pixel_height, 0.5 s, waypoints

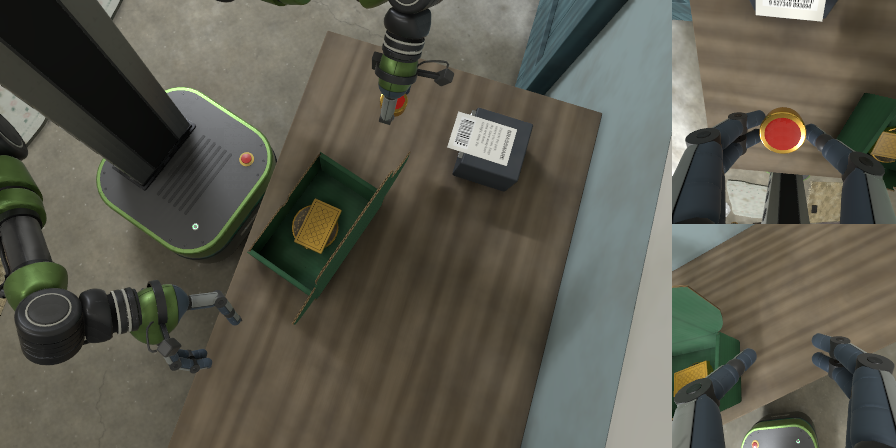R -196 782 -19, 56 76 -32, -63 14 -76, 61, tips 0 -39 146, 12 39 147, -12 38 147. L 98 803 394, 6 100 1, -33 3 -94, 42, tips 0 30 145, 12 -28 147, -12 -30 147. Base. Camera 929, -1 98 21, 100 1 0

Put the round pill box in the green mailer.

R215337148500500500499t500499500i500500500m500500500 L320198121496509491485t500488498i500509498m500510498 B500500500
